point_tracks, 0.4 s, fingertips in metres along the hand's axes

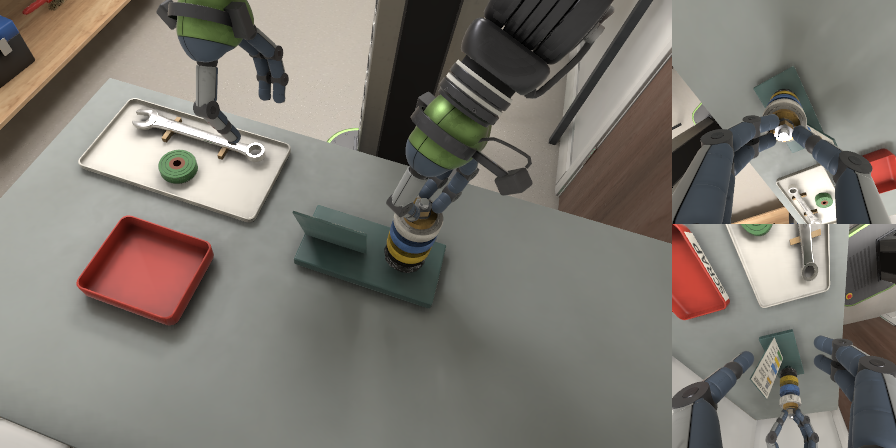R -103 -139 567, 20 63 75, 48 -73 48, 66, tips 0 -42 145, 12 41 147, -12 41 147. L 101 -24 531, -5 52 85, -78 51 -36, 15, tips 0 17 145, 12 -14 145, -12 -15 146. Base. Camera 596, 5 -53 -85
0: (210.9, 14.2, 0.477)
1: (229.9, 131.6, 0.546)
2: (269.9, 88.7, 0.587)
3 thumb: (0.000, -0.042, 0.145)
4 index: (0.012, 0.041, 0.147)
5 middle: (-0.012, 0.041, 0.147)
10: (450.9, 129.3, 0.429)
11: (412.2, 209.6, 0.525)
12: (433.9, 194.5, 0.537)
13 thumb: (0.000, 0.017, 0.145)
14 index: (0.012, -0.014, 0.145)
15 middle: (-0.012, -0.015, 0.146)
base: (0.000, 0.000, 0.000)

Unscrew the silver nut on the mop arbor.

0: (210.5, 14.9, 0.477)
1: (229.5, 132.2, 0.546)
2: (269.6, 89.2, 0.587)
4 index: (0.012, 0.041, 0.146)
5 middle: (-0.012, 0.041, 0.146)
10: (450.0, 128.1, 0.430)
11: (405.2, 195.2, 0.535)
12: (439.1, 207.8, 0.528)
13 thumb: (0.000, 0.021, 0.144)
14 index: (0.012, -0.017, 0.145)
15 middle: (-0.012, -0.018, 0.146)
